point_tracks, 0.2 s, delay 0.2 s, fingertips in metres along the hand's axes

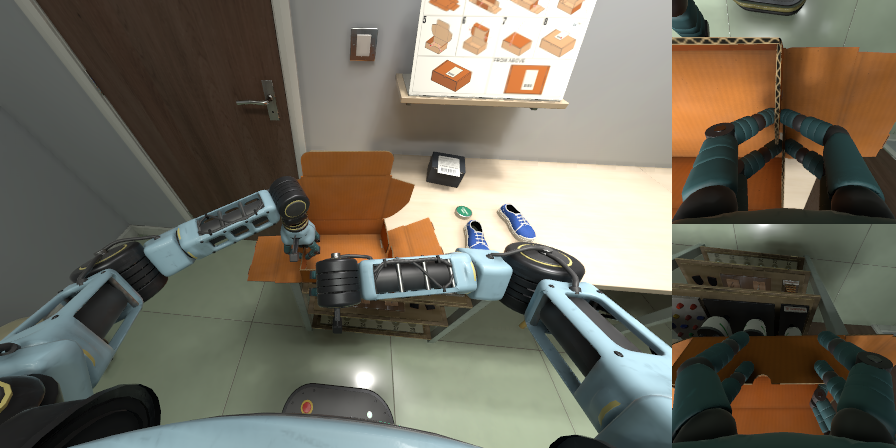R 3 147 555, 0 26 96, -100 1 0, 70, tips 19 -44 130, 19 43 130, -19 43 130, -19 -43 129. L -93 76 636, 1 58 81, -100 1 1, 0, tips 19 2 126, 19 -13 128, -19 -7 126, -19 7 125. Base. Camera 574, 0 -65 -76
0: (336.4, 281.9, 0.439)
1: (354.3, 282.2, 0.555)
2: (317.8, 282.5, 0.555)
3 thumb: (0.019, -0.044, 0.130)
4 index: (0.019, 0.043, 0.130)
5 middle: (-0.019, 0.043, 0.130)
6 ring: (-0.019, -0.043, 0.129)
10: (296.0, 225.4, 0.539)
11: (298.9, 249.8, 0.636)
12: (305.9, 249.7, 0.636)
13 thumb: (0.019, 0.002, 0.126)
14 index: (0.019, -0.013, 0.128)
15 middle: (-0.019, -0.007, 0.126)
16 ring: (-0.019, 0.007, 0.125)
base: (0.000, 0.000, 0.000)

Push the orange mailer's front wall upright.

0: (336.3, 281.8, 0.440)
1: (354.1, 282.2, 0.556)
2: (317.8, 282.4, 0.556)
3 thumb: (0.019, -0.043, 0.131)
4 index: (0.019, 0.043, 0.131)
5 middle: (-0.019, 0.045, 0.129)
10: (295.9, 225.6, 0.540)
11: (298.7, 250.1, 0.637)
12: (305.8, 250.1, 0.637)
13 thumb: (0.019, -0.018, 0.113)
14 index: (0.019, 0.001, 0.122)
15 middle: (-0.019, 0.005, 0.120)
16 ring: (-0.019, -0.005, 0.119)
